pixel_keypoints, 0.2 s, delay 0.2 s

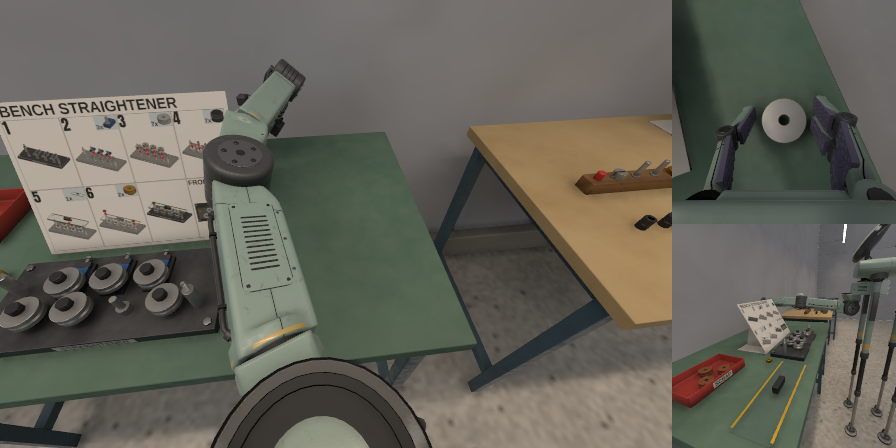R -254 -228 824, -56 44 70, 22 -73 64, 68. Base. Head -7 49. Camera 497, 0 -66 -75

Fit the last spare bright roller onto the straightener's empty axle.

R430342500410393511418376490 B500500500
